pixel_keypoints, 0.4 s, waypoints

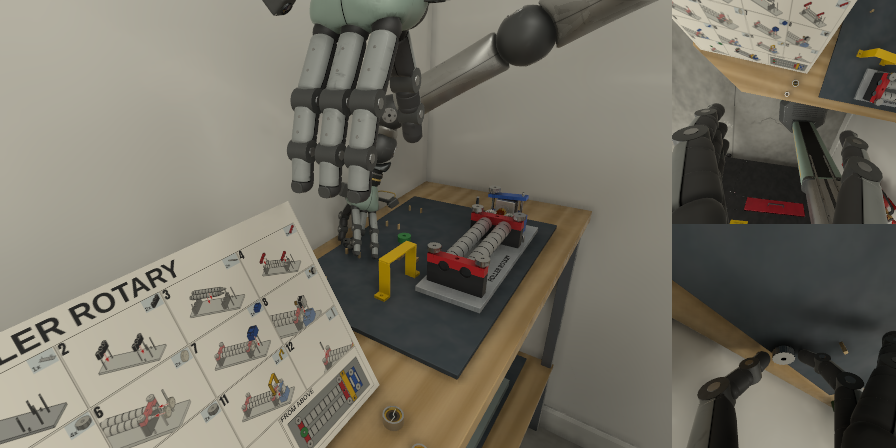R 25 36 966, -32 91 26, 36 37 -86, 31, tips 0 -25 145, 23 103 129, 0 24 147, -23 102 129. L 34 -63 328, 6 90 43, 52 -40 75, 126, tips 0 76 145, 23 -74 147, 0 -74 147, -23 -74 147. Base. Camera 473, -6 -90 -43

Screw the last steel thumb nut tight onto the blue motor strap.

R526452500507518490511524511t500507500i500499500m500493500r500499501 L537135501574354500494424501t500500500i500500501m500500500r500500500 B500500500
